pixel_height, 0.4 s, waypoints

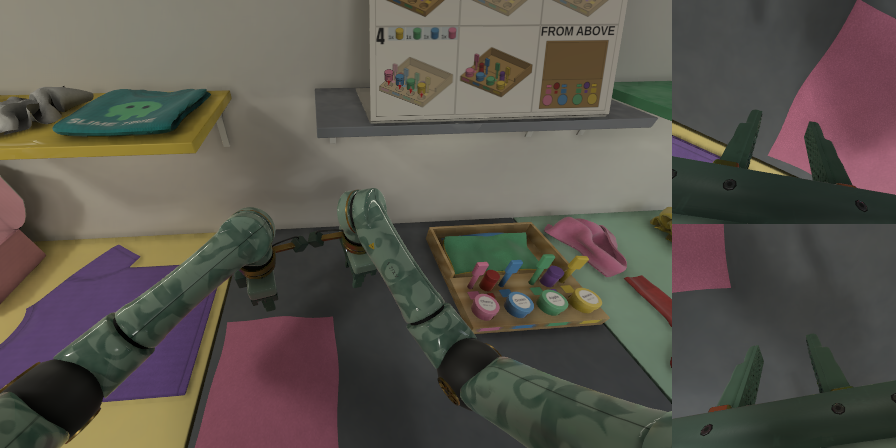R 41 504 390, -3 99 13, -27 -13 95, 45. L -147 507 332, -3 99 12, 28 12 -95, 45. Base. Head -12 42. Camera 598, 0 67 74, 100 0 0

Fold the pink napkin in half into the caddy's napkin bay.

R340308081493511499500 L246325078493512499497 B500500500
